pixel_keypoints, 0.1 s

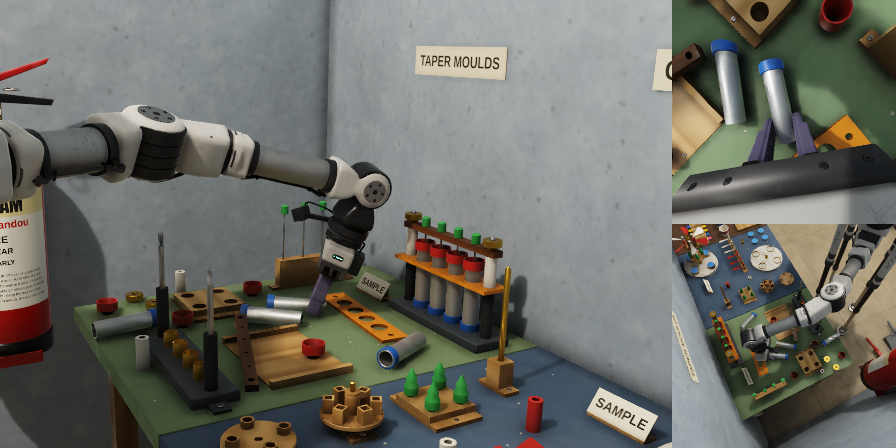R -36 136 1257, -39 89 22, 4 -23 97, 25. Base. Camera 1237, 3 -97 -23

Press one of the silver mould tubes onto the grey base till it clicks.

R505514498478609507479604488
